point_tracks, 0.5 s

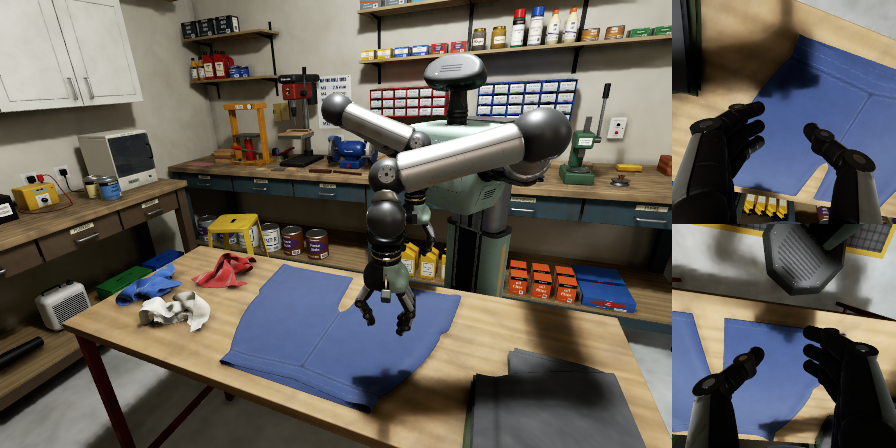R 239 72 1076, 6 92 38, 98 2 -21, 45, tips 0 -32 145, 23 30 146, 0 30 146, -23 30 146. L 107 206 751, 5 93 37, -98 -3 21, 45, tips 0 32 145, 23 -30 147, 0 -30 147, -23 -30 147. Base. Camera 1463, -5 -93 -37
0: (413.7, 209.6, 1.031)
1: (402.0, 245.9, 1.082)
2: (423.6, 246.6, 1.069)
3: (0.000, -0.032, 0.145)
4: (0.023, 0.030, 0.146)
5: (0.000, 0.030, 0.146)
6: (-0.023, 0.030, 0.146)
10: (385.1, 270.1, 0.706)
11: (369.8, 317.6, 0.758)
12: (400.3, 320.4, 0.744)
13: (0.000, 0.032, 0.145)
14: (0.023, -0.030, 0.147)
15: (0.000, -0.030, 0.147)
16: (-0.023, -0.030, 0.147)
base: (0.000, 0.000, 0.000)

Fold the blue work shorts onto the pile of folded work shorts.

0: (413.8, 209.6, 1.030)
1: (402.0, 245.9, 1.082)
2: (423.8, 246.6, 1.069)
4: (0.023, 0.031, 0.146)
5: (0.000, 0.031, 0.146)
6: (-0.023, 0.031, 0.146)
10: (385.3, 270.1, 0.706)
11: (369.9, 317.6, 0.758)
12: (400.4, 320.4, 0.744)
base: (0.000, 0.115, -0.155)
